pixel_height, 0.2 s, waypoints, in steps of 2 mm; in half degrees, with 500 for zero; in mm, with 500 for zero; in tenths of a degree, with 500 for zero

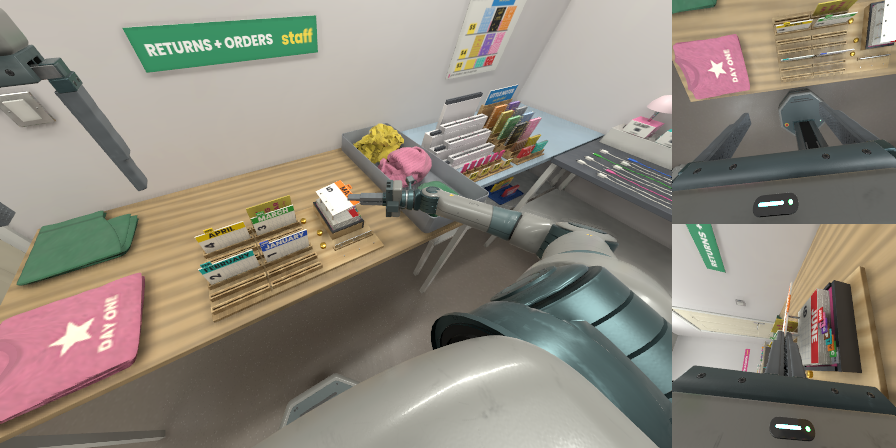R 54 525 581, -97 15 19, 16 99 2, 2. L -326 183 210, 0 100 0, 89 0 46, 128. Base. Camera 1463, 0 75 66, 100 0 0

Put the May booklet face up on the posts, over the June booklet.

R350198468500500500498 L071194640500500500500 B500500500
